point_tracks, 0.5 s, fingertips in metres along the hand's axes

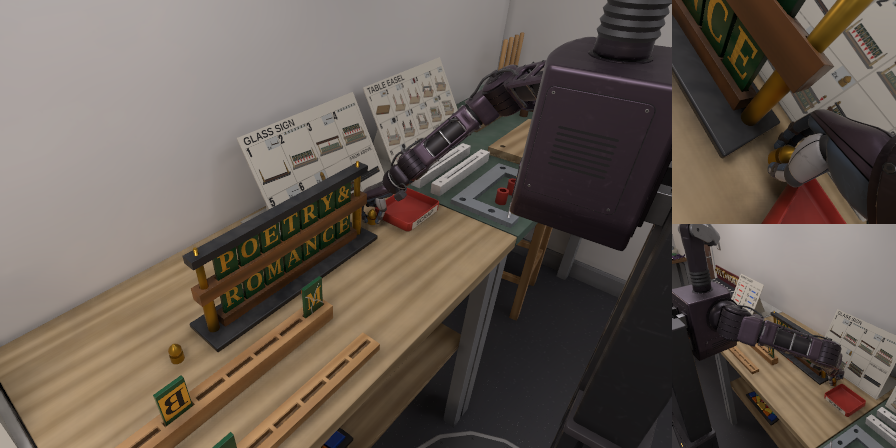R 96 -14 1242, 1 81 58, -92 -21 32, 18, tips 13 23 104, 20 52 105, 5 55 105, -8 33 52, -17 33 47. Base. Camera 729, -1 -82 -58
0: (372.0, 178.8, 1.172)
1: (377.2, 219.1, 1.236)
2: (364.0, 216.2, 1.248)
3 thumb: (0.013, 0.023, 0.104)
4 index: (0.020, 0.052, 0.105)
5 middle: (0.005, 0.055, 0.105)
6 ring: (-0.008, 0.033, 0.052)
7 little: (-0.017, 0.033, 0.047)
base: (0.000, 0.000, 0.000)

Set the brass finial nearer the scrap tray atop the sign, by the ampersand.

0: (385.7, 145.2, 1.117)
1: (387.8, 188.4, 1.184)
2: (378.9, 187.3, 1.189)
3 thumb: (0.015, 0.038, 0.099)
4 index: (0.019, 0.046, 0.103)
5 middle: (0.005, 0.048, 0.102)
7 little: (-0.017, 0.033, 0.048)
